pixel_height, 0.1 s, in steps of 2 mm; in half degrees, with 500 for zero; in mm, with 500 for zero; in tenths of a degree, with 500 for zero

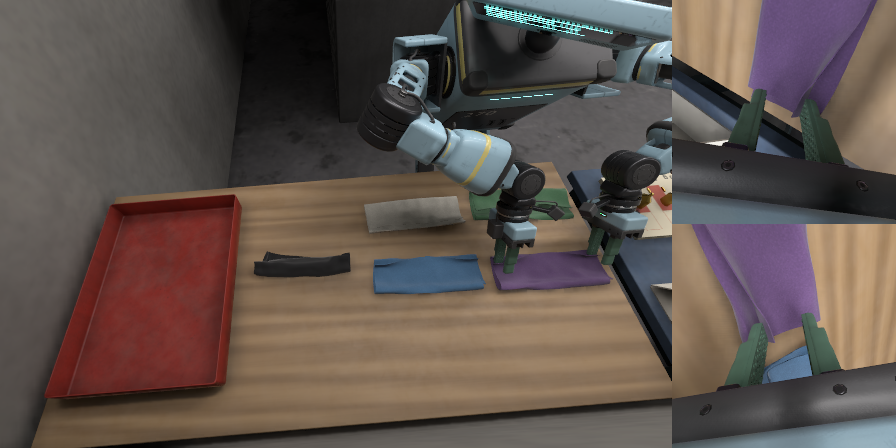R 371 714 303, 5 84 -54, 6 -55 -84, 34. L 600 713 320, 4 84 -55, -7 55 83, 34. Base. Camera 1597, -3 86 51, 100 4 0

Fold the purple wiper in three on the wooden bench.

R503262442504500500500 L599253442503500500500 B500500500
